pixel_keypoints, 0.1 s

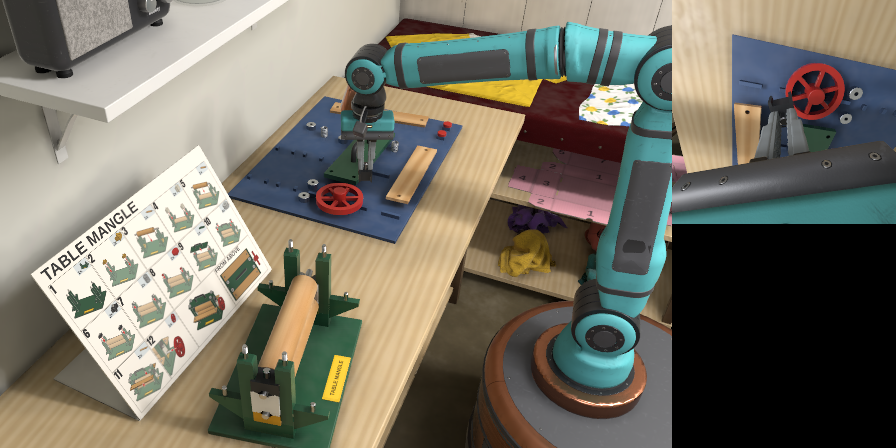R 66 -135 1479, -1 79 62, -100 0 -1, 9. Base. Camera 934, 1 -79 -61

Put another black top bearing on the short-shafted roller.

R523338463527412465518414463 B500500500
